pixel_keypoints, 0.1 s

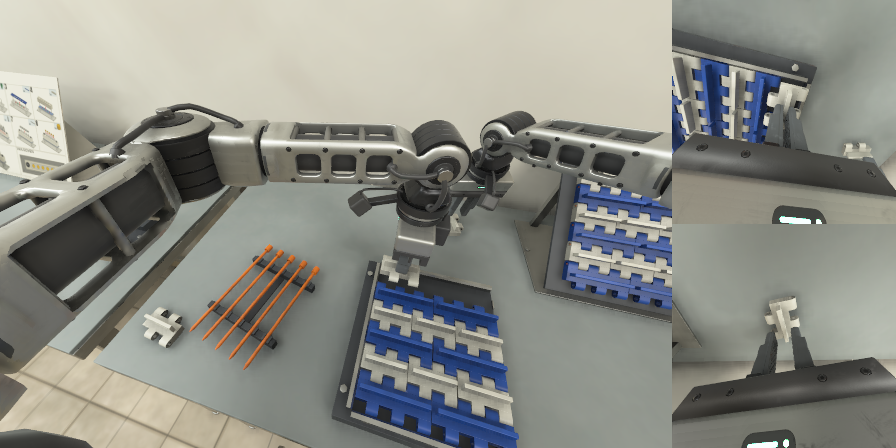R 282 -33 594, 1 55 84, -100 -1 2, 21. L 115 68 441, 0 71 71, 28 -68 68, 5. Base. Head 10 45. Camera 451, 0 -71 -71

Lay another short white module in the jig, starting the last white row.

R643426506628480505610479505 L580486513565554506564567514 B500500500
